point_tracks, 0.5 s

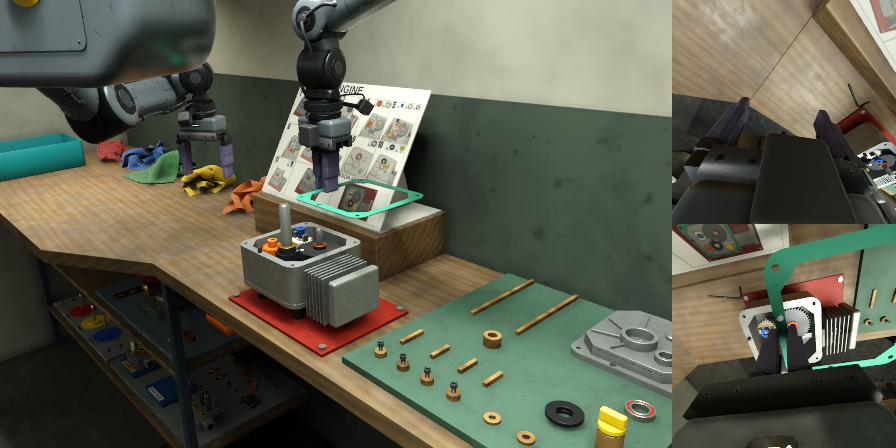R -17 -74 1080, 4 94 34, 66 24 -72, 14. L -291 -121 1325, 4 94 34, 94 8 -34, 94. Base. Camera 521, -4 -94 -34
0: (322.9, 118.0, 1.039)
1: (319.9, 181.2, 1.092)
2: (331.7, 184.7, 1.068)
10: (200.4, 116.6, 1.284)
11: (228.6, 171.0, 1.306)
12: (185.1, 168.3, 1.344)
base: (0.000, 0.000, 0.000)

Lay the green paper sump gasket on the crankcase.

0: (265.8, 109.8, 1.055)
1: (265.6, 172.7, 1.107)
2: (275.8, 175.7, 1.084)
10: (200.3, 116.7, 1.284)
11: (228.6, 171.1, 1.305)
12: (185.1, 168.4, 1.344)
